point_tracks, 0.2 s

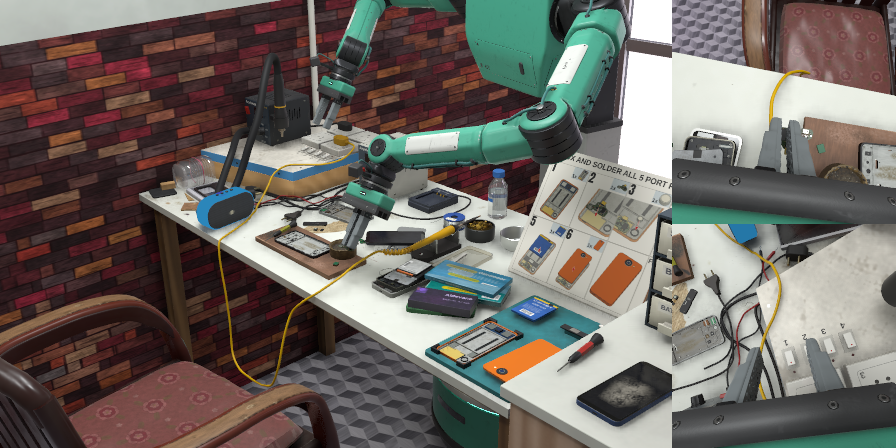R -38 -280 2338, -39 91 11, -51 -32 80, 45. L 31 38 1837, -40 92 0, -64 -28 72, 7. Base. Camera 872, -4 -91 -40
0: (338.5, 80.8, 2.324)
1: (327.4, 124.1, 2.312)
2: (315.5, 118.7, 2.364)
10: (371.6, 190.0, 1.837)
11: (345.4, 239.0, 1.847)
12: (353.3, 242.6, 1.828)
base: (0.000, 0.000, 0.000)

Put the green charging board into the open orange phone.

0: (338.5, 80.7, 2.324)
1: (327.4, 124.0, 2.311)
2: (315.5, 118.6, 2.363)
10: (385.9, 196.8, 1.798)
11: (359.2, 246.9, 1.808)
12: (367.4, 250.6, 1.789)
